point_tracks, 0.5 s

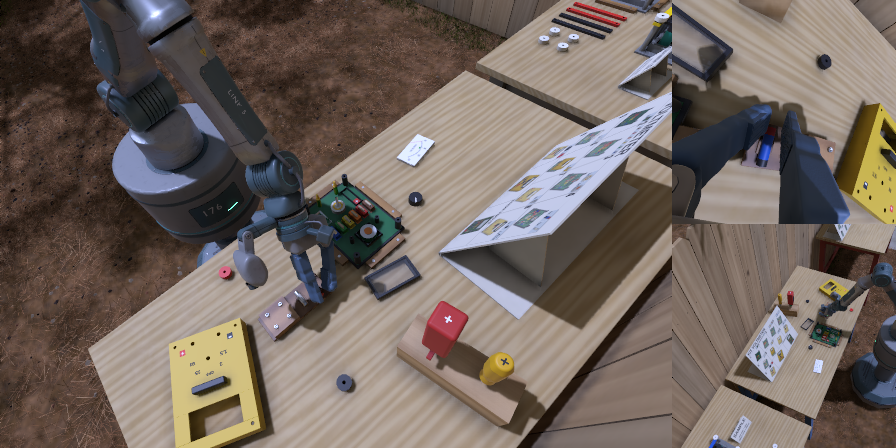R -35 138 705, 29 90 32, -76 42 -50, 18. Base. Camera 697, -13 -53 -84
0: (297.5, 238.8, 0.667)
1: (324.8, 288.2, 0.714)
2: (309.7, 298.1, 0.695)
base: (0.000, 0.000, 0.000)

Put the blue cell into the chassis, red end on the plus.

0: (299.1, 243.1, 0.681)
1: (325.8, 291.3, 0.728)
2: (311.1, 301.1, 0.709)
